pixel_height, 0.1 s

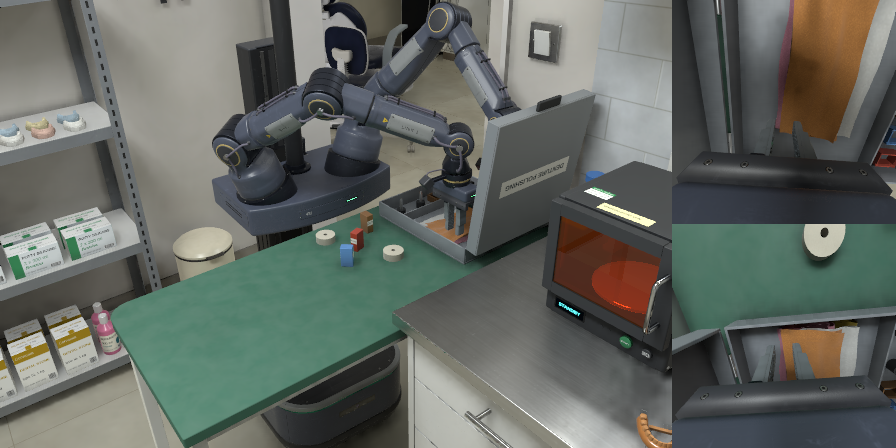R 240 748 1311, 0 100 1, -56 -1 83, 24. L 373 747 1402, 0 100 -1, -57 0 82, 24. Base. Camera 804, -3 48 88, 100 6 0

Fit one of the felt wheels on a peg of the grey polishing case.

R454226057500500500503 L500206057
